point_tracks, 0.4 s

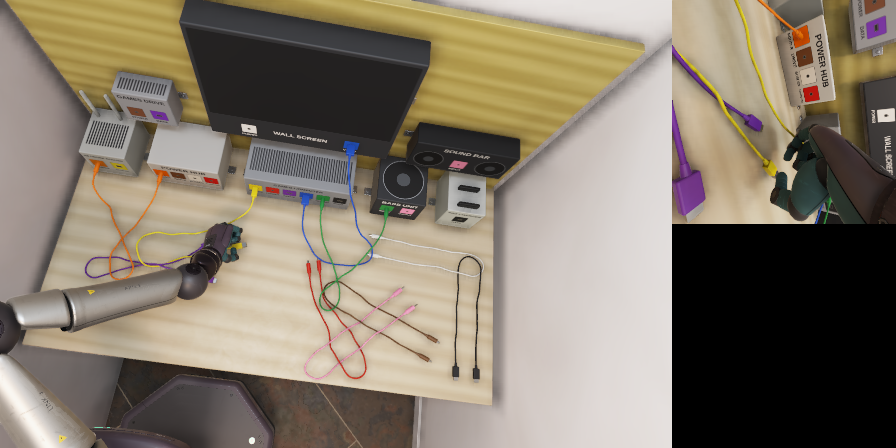R -260 53 1150, 43 16 89, -24 -93 28, 8, tips 18 30 106, 18 64 107, 7 44 74, -10 40 66, -21 39 59. Base. Camera 1158, 11 -31 -94
0: (203.2, 237.4, 1.044)
1: (236.3, 248.4, 1.147)
2: (234.3, 238.1, 1.154)
3: (0.018, 0.030, 0.106)
4: (0.018, 0.064, 0.107)
5: (0.007, 0.044, 0.074)
6: (-0.010, 0.040, 0.066)
7: (-0.021, 0.039, 0.059)
base: (0.000, 0.000, 0.000)

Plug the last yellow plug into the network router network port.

0: (197.5, 242.0, 1.064)
1: (237.2, 249.2, 1.155)
2: (235.2, 238.9, 1.163)
4: (0.018, 0.063, 0.107)
